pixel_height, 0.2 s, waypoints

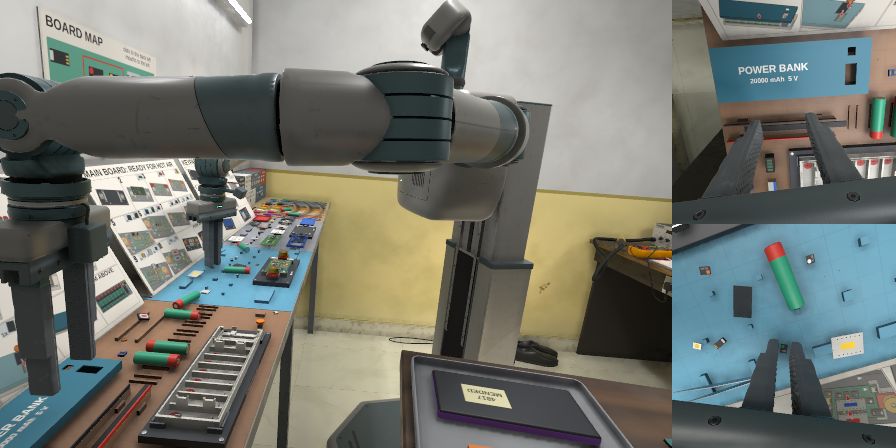R -307 332 946, 0 100 0, -48 0 -88, 14. L -277 256 360, 0 100 0, -4 0 100, 50. Base. Camera 352, 2 21 98, 100 -7 0

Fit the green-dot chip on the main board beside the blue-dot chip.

R212262013500500500500 L064363096 B500500500
